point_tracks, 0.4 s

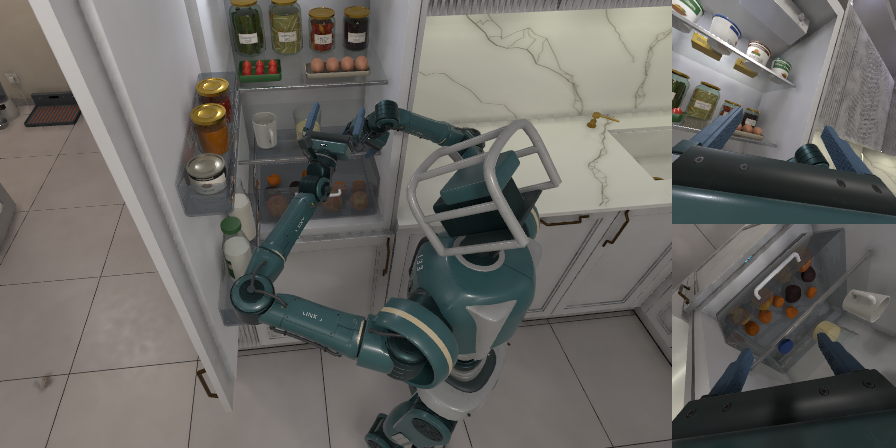R 59 -241 1339, -37 24 90, -86 -45 -23, 90. L 6 -278 1063, 27 -94 22, 93 19 -32, 110. Camera 1145, 0 -69 -72
0: (371.1, 128.1, 1.231)
1: (368.9, 153.7, 1.351)
2: (338.7, 136.3, 1.326)
10: (324.2, 153.8, 1.037)
11: (362.6, 112.6, 1.042)
12: (313.4, 107.0, 1.084)

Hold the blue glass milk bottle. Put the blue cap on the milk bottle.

0: (364.9, 135.9, 1.259)
1: (365.1, 150.4, 1.386)
2: (338.1, 142.5, 1.362)
10: (316.7, 172.9, 1.111)
11: (342.7, 130.5, 1.141)
12: (294.6, 133.3, 1.160)
